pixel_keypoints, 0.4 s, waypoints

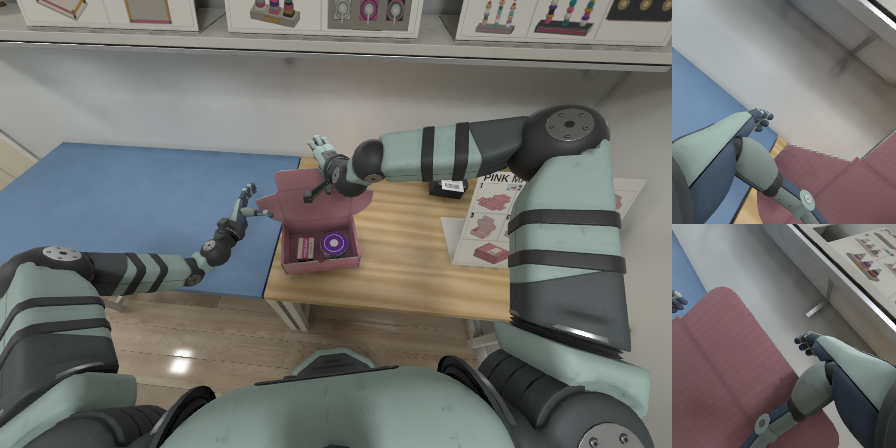R -44 -148 607, -17 14 97, -32 -94 8, 81, tips 13 -31 88, 18 110 89, 3 111 91, -11 111 88. L -211 -76 667, 84 -43 32, 54 68 -50, 81, tips 13 31 89, 18 -110 89, 3 -110 90, -11 -111 87. Base. Head -6 55. Camera 674, 0 -57 -82

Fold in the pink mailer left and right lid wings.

R488399527489453522477403522i500500500m500500500r500500500 L389486500t500500500i500501501m500500500r500500500 B500500500
